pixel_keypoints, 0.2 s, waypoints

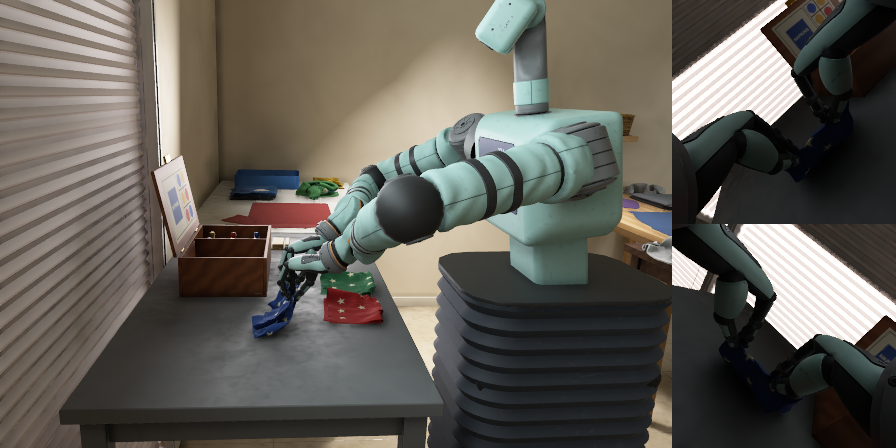R -94 124 1142, -27 96 -1, -91 -26 -33, 0, tips 13 30 105, 18 41 105, 4 43 104. L -87 142 1072, -31 86 41, 94 35 -3, 0, tips 14 -30 105, 19 -42 105, 4 -43 105. Base. Camera 478, 3 -97 -24

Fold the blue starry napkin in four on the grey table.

R460487493454571494444569495t502522491i498485493m500495498 L460510492454590494443585494t502478491i496515493m500505497 B500500500
